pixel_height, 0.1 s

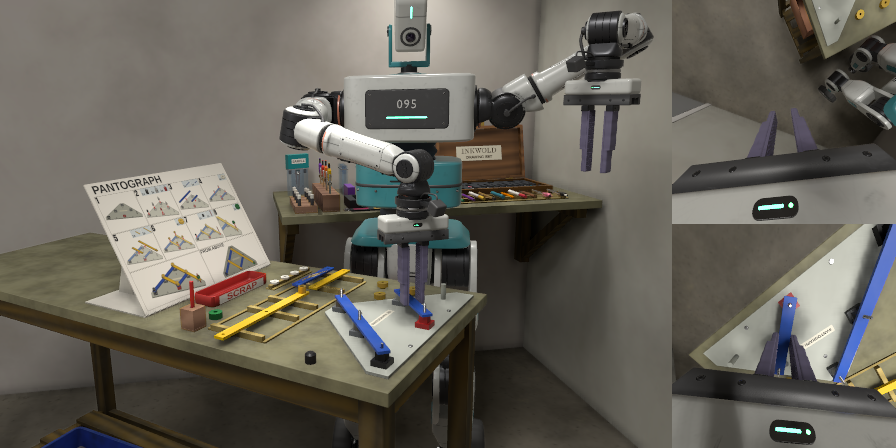R 143 393 1093, 0 100 0, -97 0 -25, 20. L 511 148 1153, 0 100 0, -65 0 76, 27. Base. Camera 435, 0 22 98, 100 2 0

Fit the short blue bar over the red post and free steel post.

R411297041500500500511 L595165287 B500500500
